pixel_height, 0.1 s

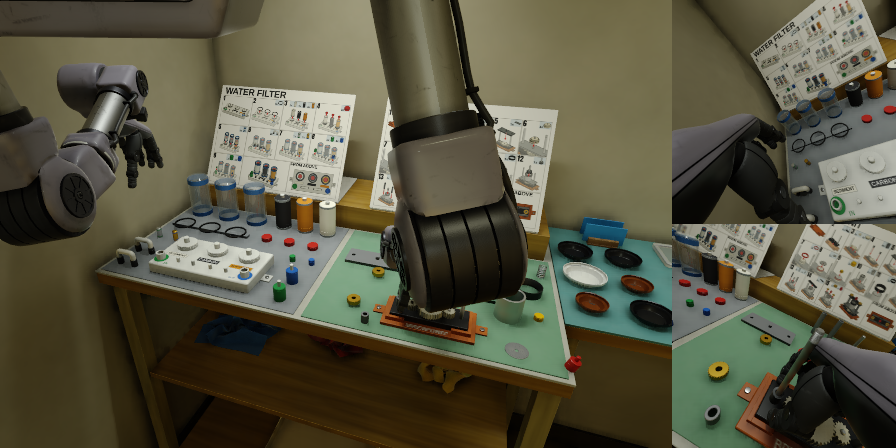R 139 529 686, -24 97 5, 29 2 96, 19, tips 15 23 125, 23 70 126, 5 43 74, -11 41 66, -27 37 60. L -408 333 862, 0 100 0, -3 0 -100, 96, tips 15 12 123, 26 -105 124, 5 -106 125, -16 -106 122, -40 -102 103. Base. Camera 569, 0 47 88, 100 -1 0

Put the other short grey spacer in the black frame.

R404283073500500500499t501500500i500501500m500500500r500500500l500500500 L143171235 B500500500
